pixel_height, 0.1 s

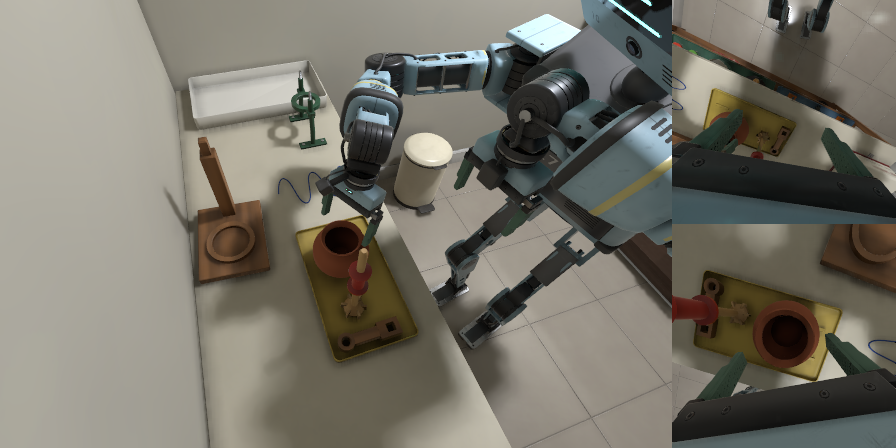R 38 607 427, -16 97 -18, -73 0 68, 110. L 277 465 375, 0 100 0, 51 0 -86, 110. Base. Camera 765, 2 82 58, 100 -3 0

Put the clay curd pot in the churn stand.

R343229141500500500500 L483204300
